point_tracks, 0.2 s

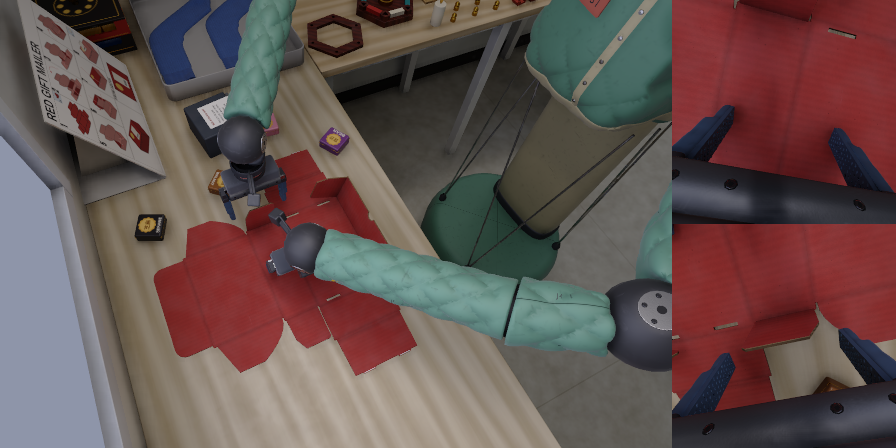R -175 -44 1001, -1 53 85, -90 37 -24, 110. L -90 75 978, -20 16 97, 90 -36 25, 100. Base. Camera 1694, 5 -49 -87
0: (248.6, 169.3, 0.900)
1: (283.4, 193.0, 1.017)
2: (228.9, 213.6, 0.986)
10: (301.0, 252.0, 0.862)
11: (318.8, 247.2, 0.993)
12: (268.1, 267.9, 0.963)
base: (0.000, 0.000, 0.000)

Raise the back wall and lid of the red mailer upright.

0: (248.6, 173.2, 0.895)
1: (284.6, 193.5, 1.014)
2: (230.1, 215.3, 0.987)
10: (331.4, 240.0, 0.874)
11: (344.9, 236.7, 1.005)
12: (295.6, 256.8, 0.975)
base: (0.000, 0.000, -0.002)
